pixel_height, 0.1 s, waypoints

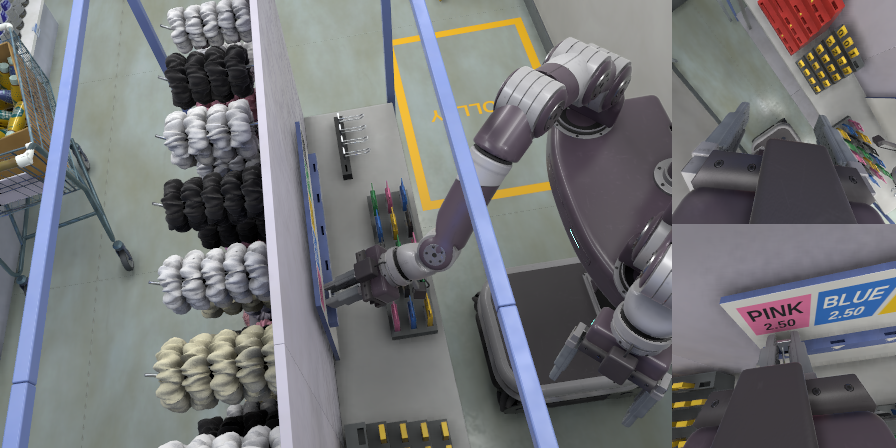R -121 1013 449, -86 50 -11, -12 0 99, 20. L 255 855 218, -24 92 -30, -79 0 62, 94. Base. Camera 1246, -10 86 51, 99 12 0

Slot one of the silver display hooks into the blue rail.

R333295227500500499492 L594390391500500500500 B500500500
